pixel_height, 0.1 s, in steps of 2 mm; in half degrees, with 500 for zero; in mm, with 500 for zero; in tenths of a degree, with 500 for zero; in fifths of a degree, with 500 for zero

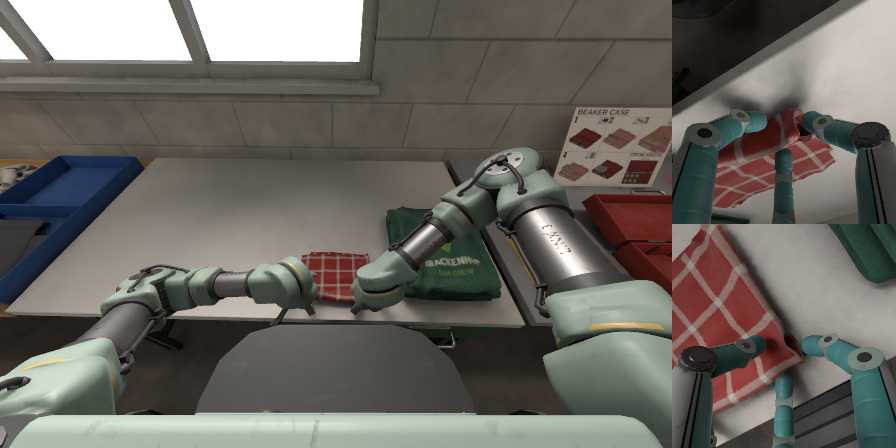R 83 614 265, 0 95 31, 34 29 -89, 38, tips 0 -27 147, 23 14 146, -23 14 147. L -91 615 268, 0 95 31, -100 0 0, 39, tips 0 28 147, 23 -13 147, -24 -14 147. Base. Head 0 49. Camera 1461, 0 75 66, 100 0 0

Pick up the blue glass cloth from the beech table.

R365295423500500500499i500500500m499500500 L303294423500500500499t500500500i500500500m500500500 B500500500
